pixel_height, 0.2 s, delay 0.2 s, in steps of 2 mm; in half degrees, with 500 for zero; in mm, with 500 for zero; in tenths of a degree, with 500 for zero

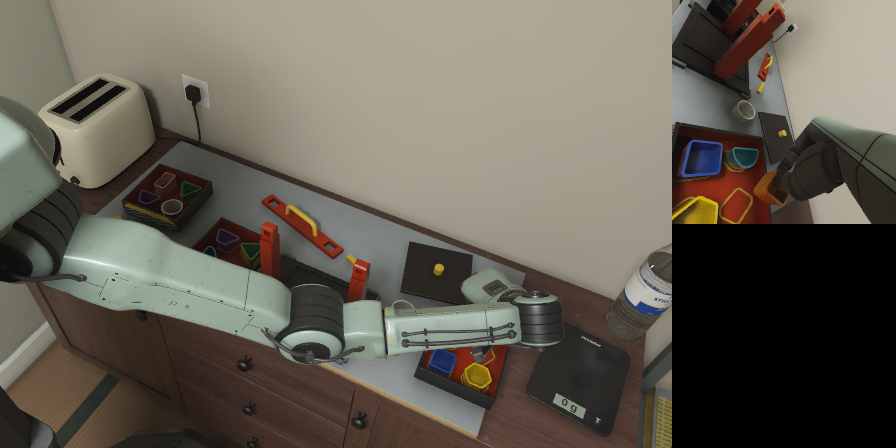R 355 881 603, 30 94 19, -40 -5 92, 0, tips 20 50 149, 22 66 150, 8 54 76, -13 52 68. Base. Camera 1798, 5 72 69, 100 -7 0

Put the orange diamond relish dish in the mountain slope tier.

R485326448500501499500t503512496i502488495m500499500r500499500
